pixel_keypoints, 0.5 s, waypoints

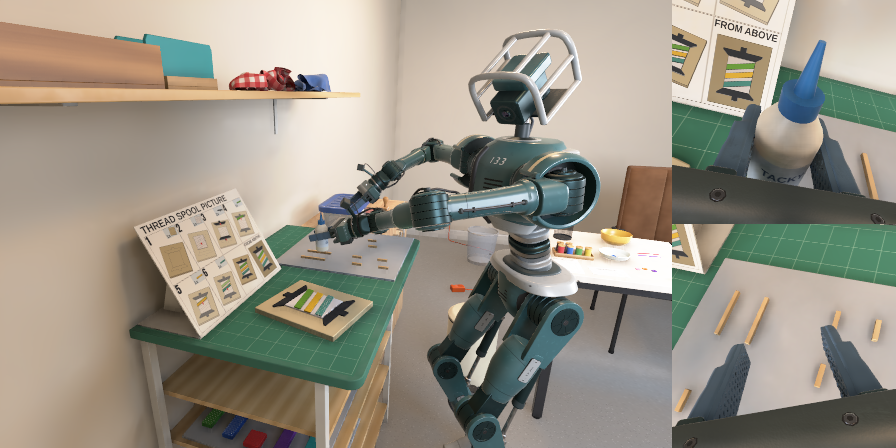R 46 -56 1462, -75 65 9, -16 -31 94, 60. L -64 36 1255, -91 20 36, 30 -30 91, 38. Base. Camera 550, 0 -95 -31

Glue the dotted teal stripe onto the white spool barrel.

R547433548523467560523459558 L511517550480523546475530556 B500500500
